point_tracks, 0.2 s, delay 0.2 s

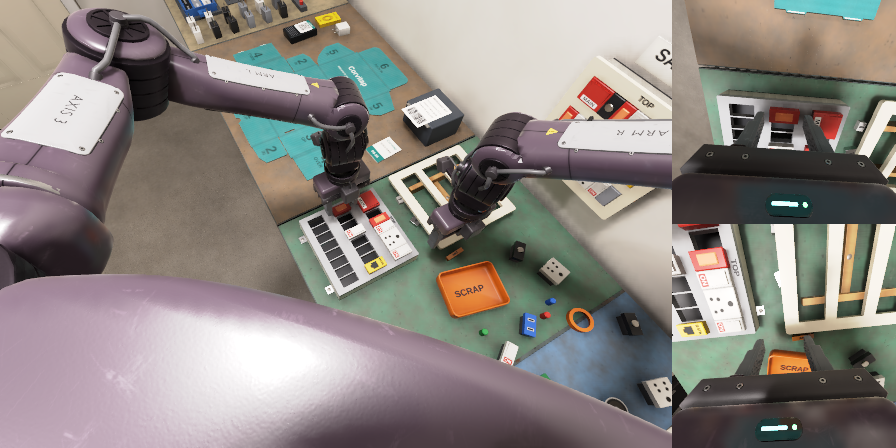R 234 25 686, 0 46 89, 89 -40 21, 56. L 12 -46 750, 0 45 89, 88 -42 21, 56. Base. Camera 715, 0 -46 -89
0: (464.6, 206.6, 0.580)
1: (429.8, 242.2, 0.678)
2: (459.0, 227.8, 0.694)
10: (340.9, 172.9, 0.643)
11: (354.3, 196.8, 0.758)
12: (325.8, 210.0, 0.742)
base: (0.000, 0.000, 0.000)

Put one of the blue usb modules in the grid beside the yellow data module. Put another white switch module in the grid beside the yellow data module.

0: (490.7, 185.8, 0.596)
1: (454.7, 219.5, 0.700)
2: (479.4, 213.2, 0.707)
10: (370.2, 181.1, 0.601)
11: (377.0, 202.3, 0.719)
12: (352.3, 222.3, 0.696)
